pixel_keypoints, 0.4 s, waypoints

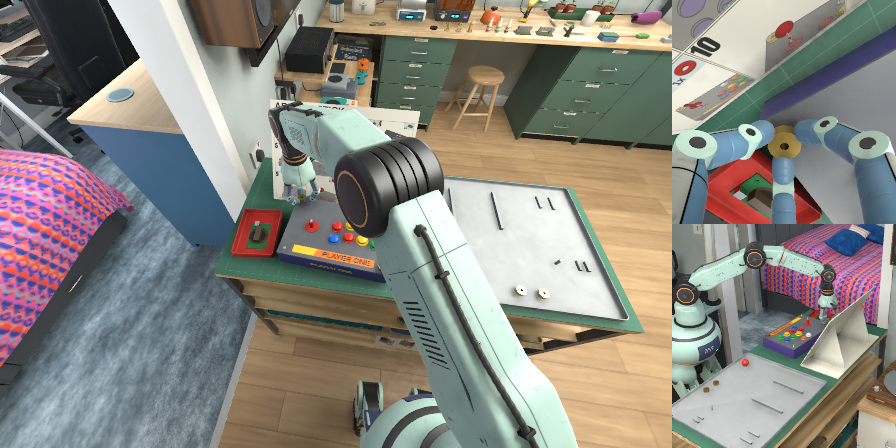R -102 -81 773, 0 56 83, 27 80 -54, 19, tips 0 -17 146, 15 9 145, -16 9 146. Base. Camera 673, 0 -56 -83

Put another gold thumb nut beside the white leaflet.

R460415503465454497467463508t500511495i486494493m515491491
